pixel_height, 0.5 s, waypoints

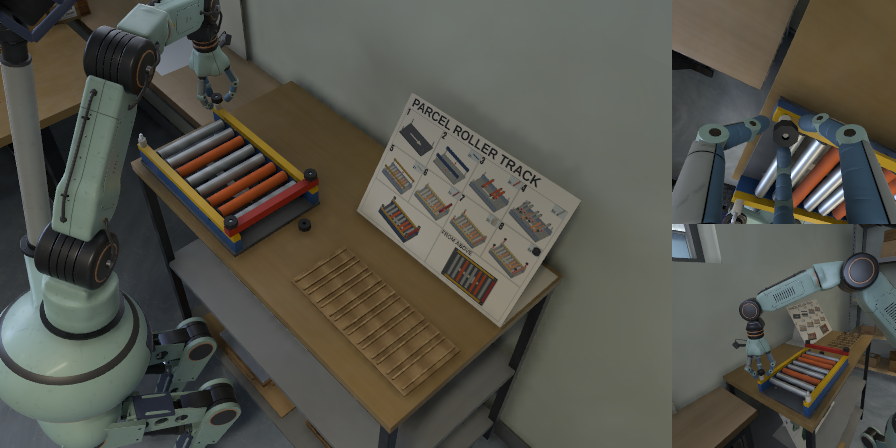R -303 1013 1326, 1 100 1, 61 0 -79, 39, tips 0 -28 146, 24 14 147, -24 14 146. Base. Camera 1108, 0 75 66, 100 0 0

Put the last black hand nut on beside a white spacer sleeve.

R211076158500500500501t500500500i500500500m500500500
